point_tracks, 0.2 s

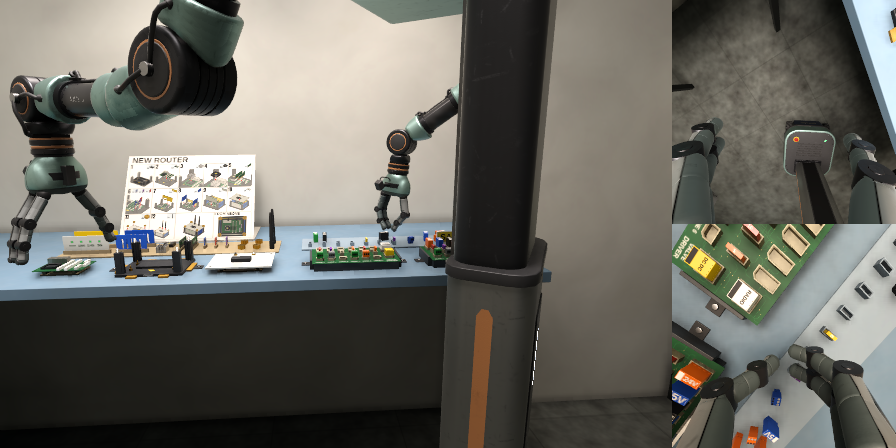R 157 3 1187, -11 97 22, -71 -23 67, 10, tips 0 -14 145, 12 13 147, -12 13 146. L -457 33 702, 1 98 21, 49 -19 85, 126, tips 0 75 145, 12 -74 147, -12 -74 147. Base. Camera 334, -1 -98 -21
0: (395.2, 182.6, 1.161)
1: (393.6, 225.1, 1.177)
2: (385.4, 222.8, 1.197)
3: (0.000, -0.014, 0.145)
4: (0.012, 0.013, 0.147)
5: (-0.012, 0.013, 0.146)
10: (55.6, 171.7, 0.677)
11: (107.7, 233.3, 0.765)
12: (17.5, 253.3, 0.640)
13: (0.000, 0.075, 0.145)
14: (0.012, -0.074, 0.147)
15: (-0.012, -0.074, 0.147)
base: (0.000, 0.000, 0.000)

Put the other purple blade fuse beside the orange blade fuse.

0: (399.3, 186.1, 1.206)
1: (397.7, 227.0, 1.222)
2: (389.4, 224.6, 1.243)
10: (55.5, 172.0, 0.676)
11: (107.6, 233.6, 0.764)
12: (17.5, 253.7, 0.640)
